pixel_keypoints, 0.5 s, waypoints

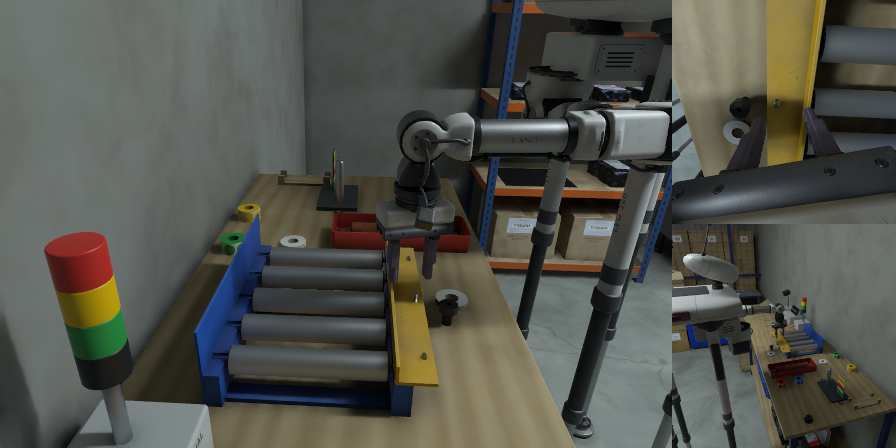R 121 78 769, 0 91 42, -98 9 -20, 47. Base. Camera 500, 1 -91 -42

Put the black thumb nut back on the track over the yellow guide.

R618469515621559534599582495 B500500500
